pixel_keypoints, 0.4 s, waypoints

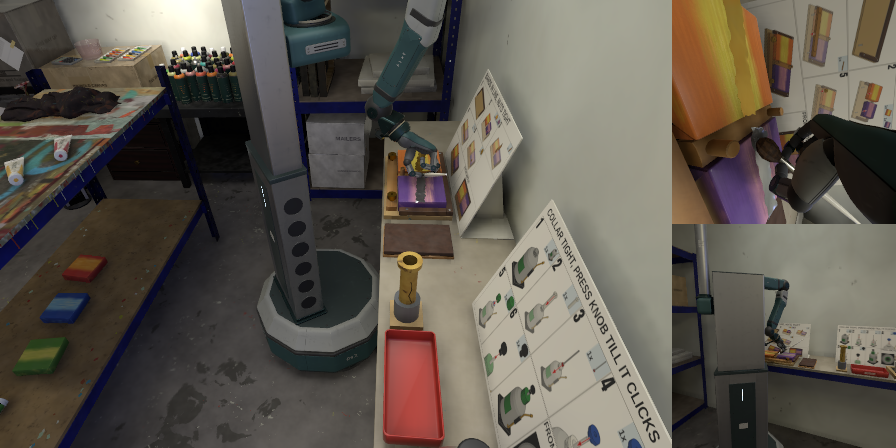R 250 -127 1169, 9 99 7, 100 -10 1, 0, tips 18 35 106, 19 55 108, 7 45 63. Base. Camera 735, -6 -77 -64

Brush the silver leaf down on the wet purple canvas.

R583368500585432500589431500t501506497i501494497m500500500 B500500500
